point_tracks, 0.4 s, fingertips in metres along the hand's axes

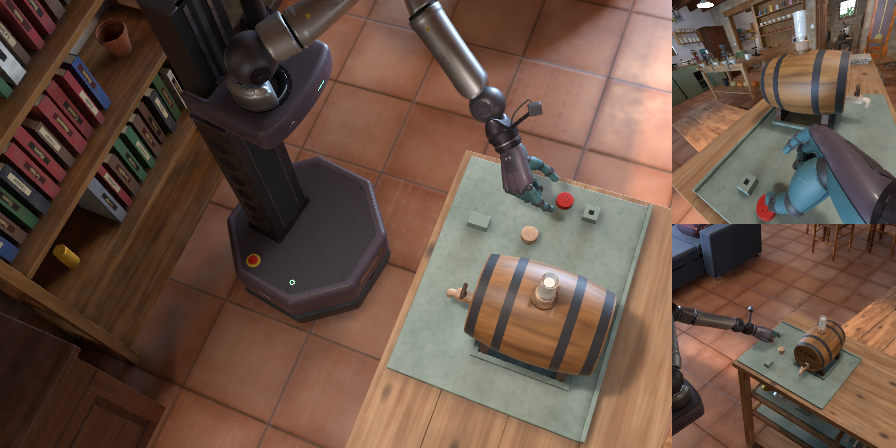R 464 -68 1564, 79 41 45, -24 89 -39, 39, tips 15 9 124, 15 84 125, 6 44 74, -10 40 66, -21 39 59. Base. Camera 1547, -14 -42 -90
0: (512.2, 166.6, 1.510)
1: (551.8, 179.6, 1.576)
2: (548.4, 203.7, 1.553)
3 thumb: (0.015, 0.009, 0.124)
4 index: (0.015, 0.084, 0.125)
5 middle: (0.006, 0.044, 0.074)
6 ring: (-0.010, 0.040, 0.066)
7 little: (-0.021, 0.039, 0.059)
base: (0.000, 0.000, 0.000)

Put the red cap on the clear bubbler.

0: (524.2, 171.8, 1.563)
1: (560.2, 181.6, 1.634)
2: (559.1, 205.0, 1.610)
